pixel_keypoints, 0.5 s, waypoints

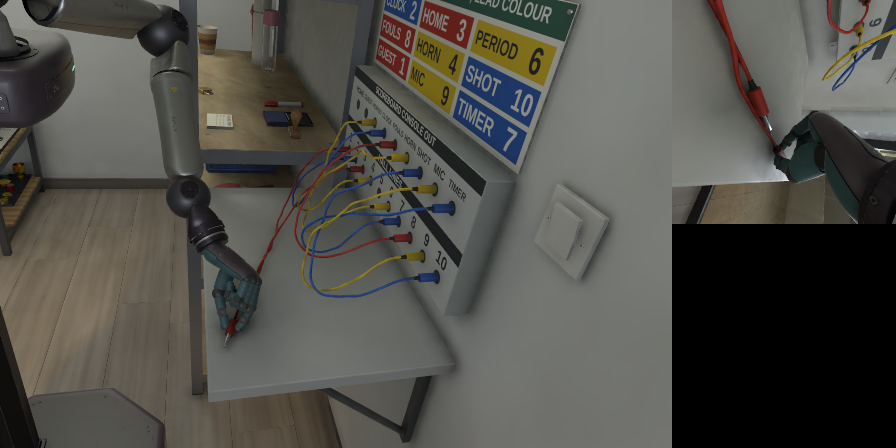R -181 173 831, -15 97 -17, 99 15 0, 1, tips 15 36 123, 16 59 125, 6 44 67, -10 40 59, -21 39 54. Base. Camera 607, 13 -85 -51

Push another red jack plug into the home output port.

R399506472383609469393610471t502515495i503482493m500500495r500502496l500502496 B500500500
